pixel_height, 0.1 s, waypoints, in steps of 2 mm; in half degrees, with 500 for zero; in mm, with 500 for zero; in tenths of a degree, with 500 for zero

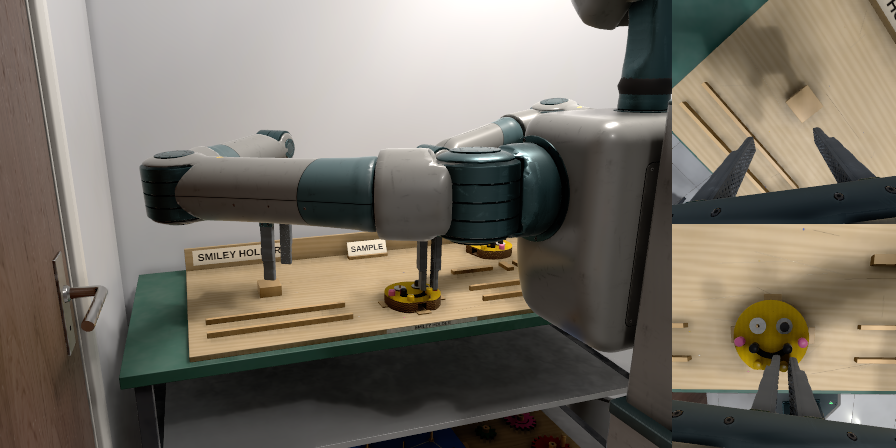R 190 448 1093, 0 100 0, 99 0 13, 13. L -131 417 1127, 0 100 0, 26 0 97, 90. Base. Camera 1334, 0 28 96, 100 1 0

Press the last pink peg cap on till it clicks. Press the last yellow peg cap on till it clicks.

R428282443499500500487 L278265459500500500500 B500500500
